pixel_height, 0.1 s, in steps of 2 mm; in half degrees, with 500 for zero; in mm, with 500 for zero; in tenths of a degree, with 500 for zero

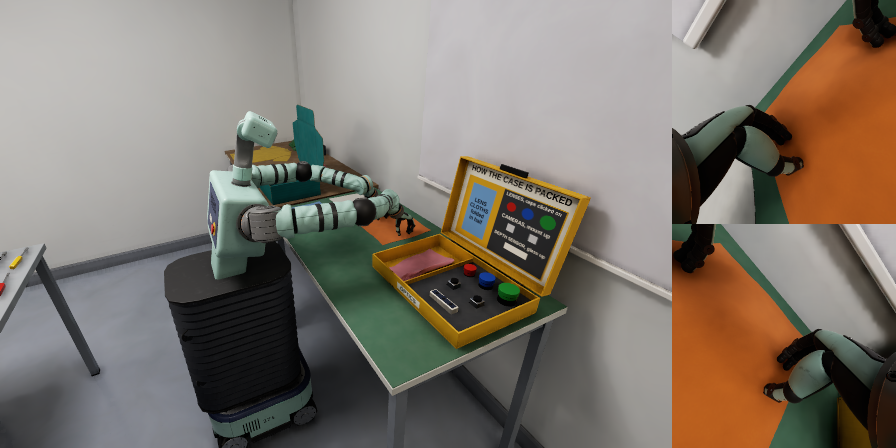R 262 743 1333, 0 100 0, 89 0 45, 32, tips 12 17 105, 18 63 106, 3 60 105. L 186 743 1488, -1 100 0, -90 -1 -44, 29, tips 13 -20 105, 18 -59 105, 3 -63 106. Base. Camera 1556, -2 46 89, 100 4 0

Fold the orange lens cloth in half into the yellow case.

R403232405500500501482t500505500i500499500m500495500 L381216405500500501482t500494500i500505500m500501500 B500500500
